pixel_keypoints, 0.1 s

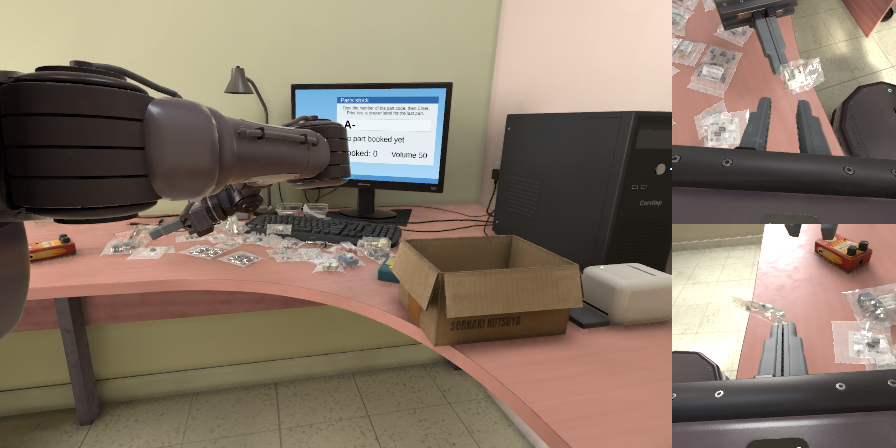R -392 20 815, -91 41 -11, -23 -26 94, 0. L -487 -43 811, 74 67 1, -21 25 -94, 24. Camera 321, 1 -96 -26

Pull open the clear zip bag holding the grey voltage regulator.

R372479500320515496322509504 L235413500
